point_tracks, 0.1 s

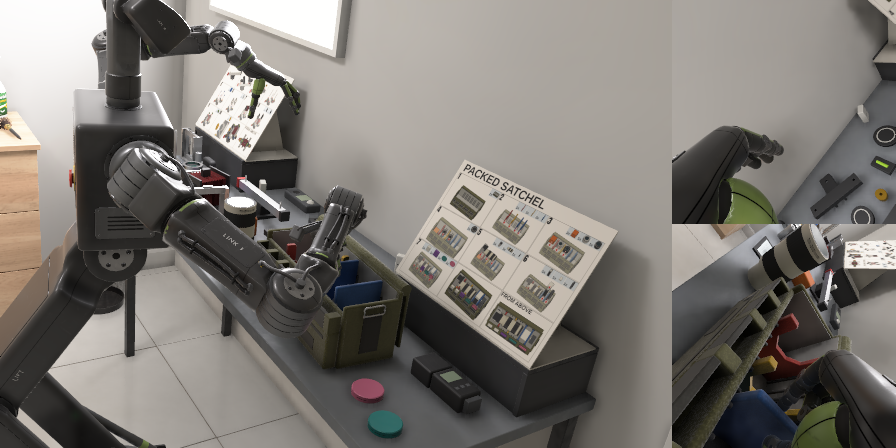R -10 94 1533, 19 84 51, -47 -38 80, 13, tips 15 27 125, 15 67 126, 7 44 74, -10 40 66, -21 39 60. L -161 -288 1812, 5 91 42, -98 11 -14, 96, tips 15 12 123, 21 -106 124, 4 -106 125, -13 -107 122, -28 -104 102. Base. Camera 814, 12 -92 -38
0: (319.6, 219.8, 1.472)
1: (334.0, 269.3, 1.520)
2: (327.0, 262.7, 1.547)
3: (0.015, 0.027, 0.125)
4: (0.015, 0.067, 0.126)
5: (0.007, 0.044, 0.074)
6: (-0.010, 0.040, 0.066)
7: (-0.021, 0.039, 0.060)
10: (268.7, 64.6, 1.762)
11: (250.2, 113.3, 1.804)
12: (294.9, 109.2, 1.820)
13: (0.015, 0.012, 0.123)
14: (0.021, -0.106, 0.124)
15: (0.004, -0.106, 0.125)
16: (-0.013, -0.107, 0.122)
17: (-0.028, -0.104, 0.102)
base: (0.000, 0.000, 0.000)

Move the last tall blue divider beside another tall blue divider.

0: (319.6, 219.7, 1.472)
1: (333.1, 268.4, 1.524)
2: (327.9, 263.5, 1.543)
3: (0.015, 0.033, 0.125)
4: (0.015, 0.061, 0.126)
5: (0.006, 0.044, 0.074)
6: (-0.010, 0.041, 0.066)
7: (-0.021, 0.039, 0.059)
10: (268.7, 64.6, 1.762)
11: (250.2, 113.3, 1.804)
12: (295.0, 109.2, 1.820)
